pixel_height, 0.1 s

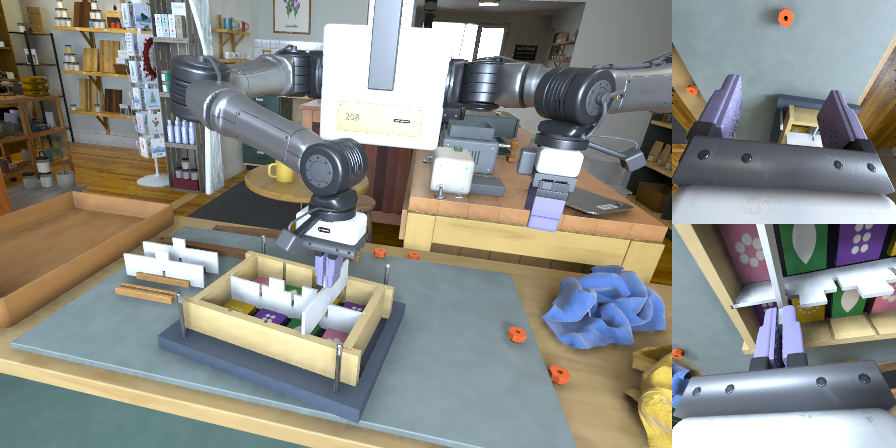R 6 313 536, 0 100 0, -93 0 37, 4. L 328 203 569, 0 100 0, -38 0 -93, 77. Base. Camera 454, 2 39 92, 100 -6 0

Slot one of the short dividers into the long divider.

R328276137500500500496 L540211250 B500500500
